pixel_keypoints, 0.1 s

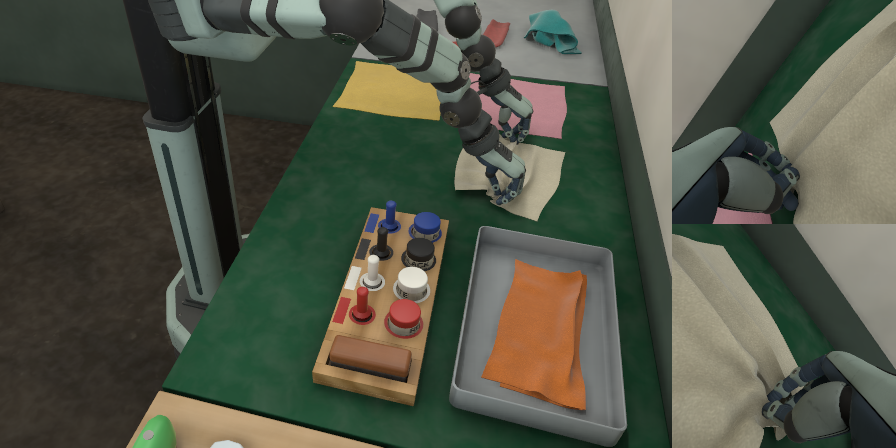R 310 -58 1075, 0 75 66, 96 18 -21, 0, tips 16 36 103, 18 47 105, 1 43 105, -11 40 102. L 373 -184 1219, 1 75 66, -96 -17 21, 0, tips 18 -46 98, 16 -53 105, 5 -27 99, -11 -39 102. Base. Camera 681, -1 -75 -66

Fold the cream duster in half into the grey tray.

R675370499656450499667452499t503534477i497477488m503489494r500501500 L684292498667367499677369499t501479484i501524489m500500499r500500500 B500500500
